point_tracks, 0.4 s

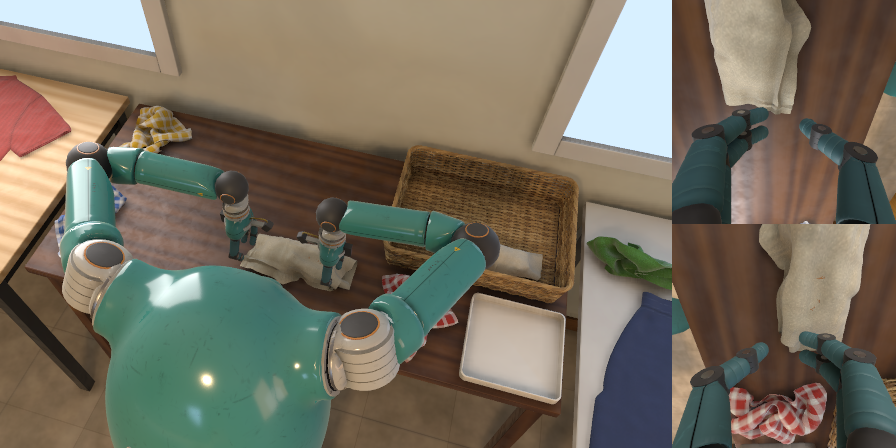R -11 117 1405, -2 58 81, 27 -78 57, 33, tips 0 -26 145, 12 24 146, -12 25 146. L -228 58 1439, -2 59 81, -28 77 -57, 34, tips 0 26 145, 12 -25 147, -12 -25 147. Base. Camera 2050, 2 -58 -81
0: (331.2, 244.0, 1.308)
1: (327.4, 280.5, 1.390)
2: (333.4, 262.3, 1.420)
3: (0.000, -0.026, 0.145)
4: (0.012, 0.024, 0.146)
5: (-0.012, 0.025, 0.146)
10: (237.4, 217.9, 1.341)
11: (239.1, 255.3, 1.423)
12: (247.2, 237.9, 1.454)
13: (0.000, 0.026, 0.145)
14: (0.012, -0.025, 0.147)
15: (-0.012, -0.025, 0.147)
base: (0.000, 0.000, 0.000)

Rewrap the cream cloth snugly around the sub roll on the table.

0: (331.4, 244.1, 1.310)
1: (327.6, 280.6, 1.393)
2: (333.6, 262.4, 1.423)
4: (0.012, 0.025, 0.146)
5: (-0.012, 0.024, 0.147)
10: (237.8, 218.7, 1.344)
11: (239.6, 256.0, 1.426)
12: (247.7, 238.6, 1.457)
